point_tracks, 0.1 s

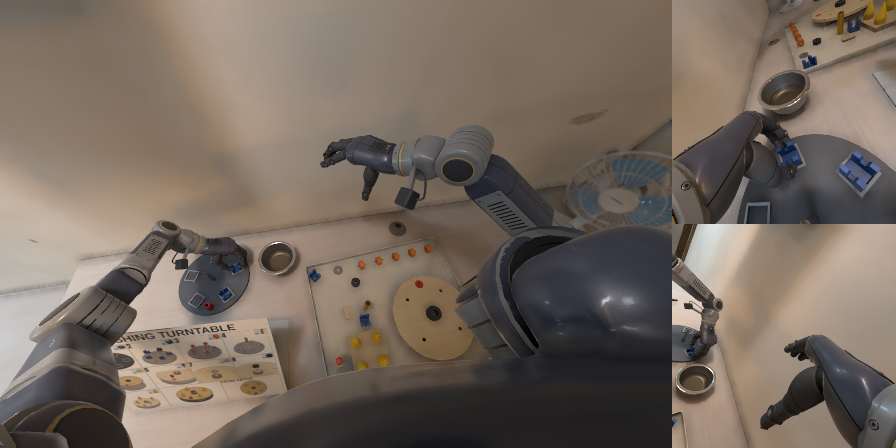R 22 -100 499, -35 30 89, -76 -64 -9, 96, tips 15 -12 123, 21 106 124, 4 106 125, -13 107 122, -28 104 102. L -357 146 794, 11 72 69, -89 38 -26, 27, tips 15 -24 124, 23 -66 125, 6 -66 125, -10 -42 56, -22 -42 51. Base. Head -17 57. Camera 786, 0 -54 -84
0: (371.7, 145.4, 0.393)
1: (364.5, 195.0, 0.504)
2: (324.9, 160.9, 0.494)
3: (0.015, -0.012, 0.123)
4: (0.021, 0.106, 0.124)
5: (0.004, 0.106, 0.125)
6: (-0.013, 0.107, 0.122)
7: (-0.028, 0.104, 0.102)
10: (218.6, 242.0, 0.711)
11: (227.7, 267.1, 0.788)
12: (241.0, 261.4, 0.800)
13: (0.015, -0.024, 0.124)
14: (0.023, -0.066, 0.125)
15: (0.006, -0.066, 0.125)
16: (-0.010, -0.042, 0.056)
17: (-0.022, -0.042, 0.051)
base: (0.000, 0.000, 0.000)
head: (-0.305, 0.996)

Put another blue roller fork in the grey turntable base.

0: (371.5, 145.4, 0.393)
1: (364.4, 195.1, 0.504)
2: (324.8, 161.0, 0.494)
10: (218.9, 242.1, 0.712)
11: (229.9, 266.3, 0.791)
12: (239.0, 262.3, 0.799)
13: (0.015, -0.032, 0.123)
14: (0.023, -0.062, 0.125)
15: (0.006, -0.063, 0.124)
16: (-0.011, -0.042, 0.056)
